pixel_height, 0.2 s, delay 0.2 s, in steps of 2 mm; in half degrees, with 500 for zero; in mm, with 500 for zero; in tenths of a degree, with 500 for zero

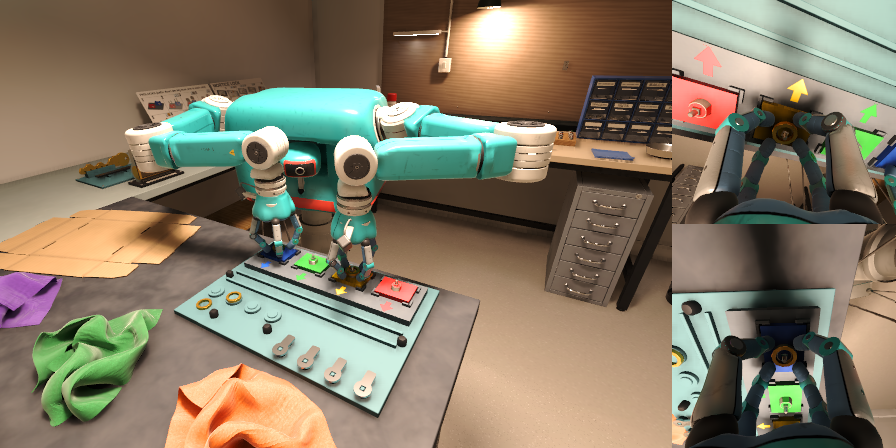R -133 374 635, 1 100 1, 97 -1 22, 33, tips 0 -23 123, 23 0 123, 0 23 123, -23 0 123. L 23 375 543, -2 100 0, -84 -1 -54, 32, tips 0 23 123, 23 0 123, 0 -23 123, -23 0 123. Base. Camera 1221, -1 46 89, 100 3 0

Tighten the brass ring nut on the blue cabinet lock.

R277245423500396499499t500500500i499500500m500500500r500500500 L352268423502396499501t500500500i500500500m500500500r500500500
